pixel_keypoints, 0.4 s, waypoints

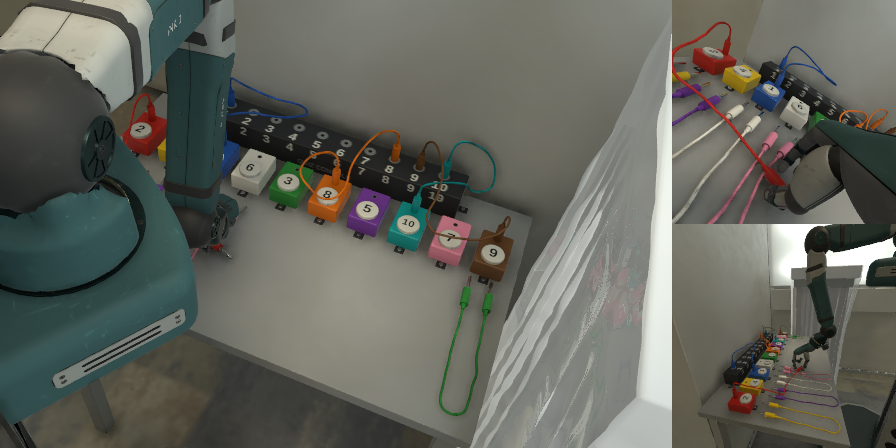R -216 25 1173, -24 54 80, 43 -68 59, 11, tips 15 28 125, 15 65 125, 7 43 74. Base. Camera 1653, 9 -66 -75

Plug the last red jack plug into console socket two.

R383466506372532507380516504t500500500i500500500m500500500 B500500500
